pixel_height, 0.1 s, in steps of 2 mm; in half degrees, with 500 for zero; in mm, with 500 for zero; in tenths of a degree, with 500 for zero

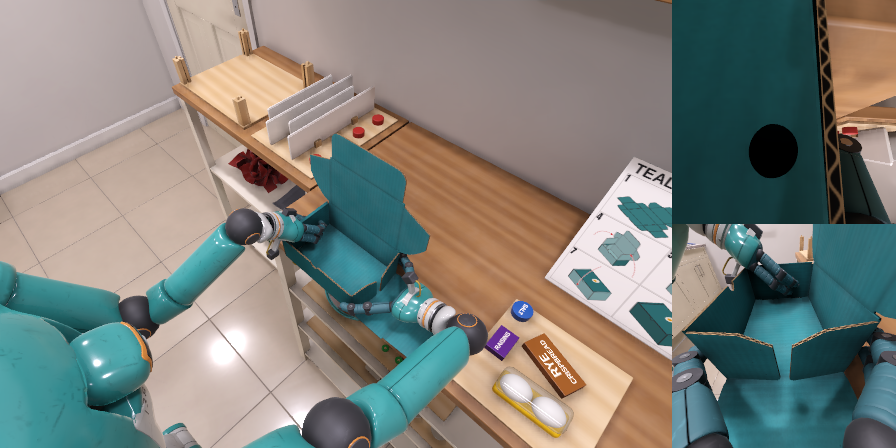R 50 744 471, -66 30 69, 72 0 69, 126, tips 0 -89 136, 12 89 138, -12 89 138. L -82 750 634, 52 65 55, -73 0 69, 6, tips 0 12 144, 12 -11 145, -12 -11 145. Base. Camera 1646, -3 76 65, 100 4 0

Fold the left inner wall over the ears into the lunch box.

R371278451t500499500i500500500m500500499 L314224449501500498504t500503500i500497500m500497500 B500500500
